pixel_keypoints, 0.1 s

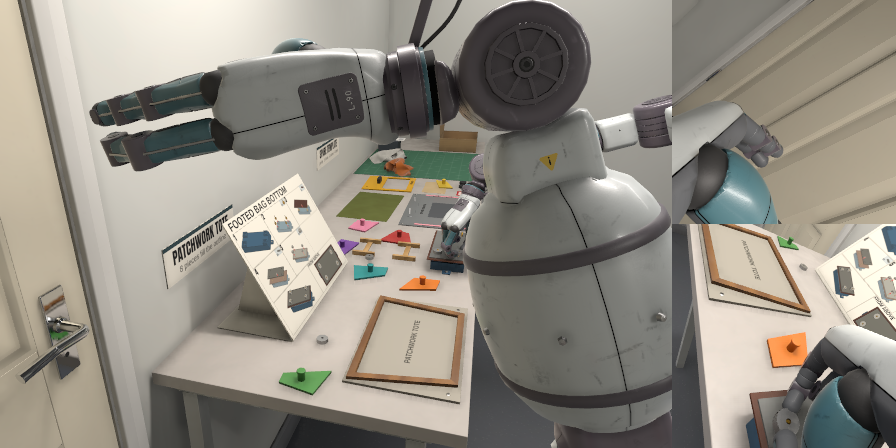R 346 87 1388, 3 93 37, -82 23 -52, 8, tips 23 37 133, 27 75 135, 9 56 79. L -119 -107 408, -73 -16 67, 66 -45 61, 119, tips 21 14 152, 30 -130 154, 6 -130 154. Base. Camera 636, -1 -93 -36

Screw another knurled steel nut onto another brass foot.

R622485501623543498616545504t501507498i501493497m500500500 L452306502420278501282351501t500500500i500500500m500500500 B500500500
